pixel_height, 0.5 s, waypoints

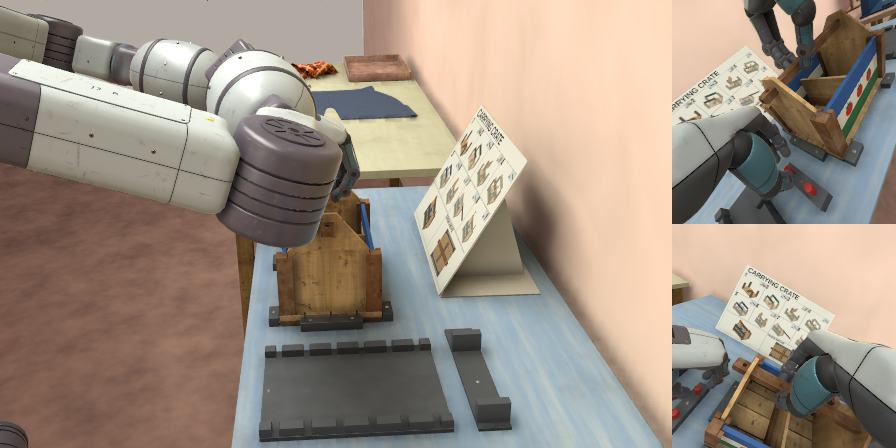R -33 450 1251, 5 99 10, 100 -5 5, 15, tips 22 41 153, 30 76 154, 6 76 155. L -60 551 1400, 6 100 -3, -88 6 47, 24, tips 22 -36 153, 30 -80 154, 6 -80 155. Base. Camera 623, -1 38 92, 100 3 0

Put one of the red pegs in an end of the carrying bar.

R323187173500500500486t503516495i499491497m500493496 L313221049500500500501t500500500i500500500m500500500 B500500500
